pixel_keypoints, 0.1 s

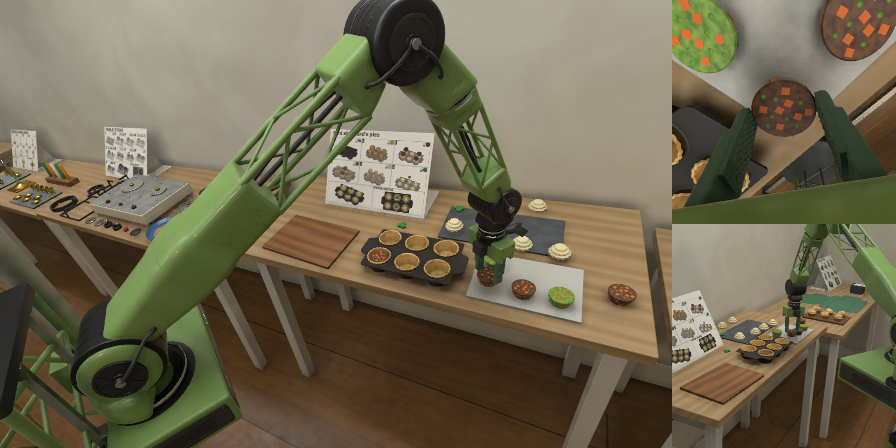R 412 135 1008, 18 79 58, 42 47 -78, 56. Base. Camera 822, -18 -79 -58

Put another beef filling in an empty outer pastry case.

R640503506630545502647565510 B500500500
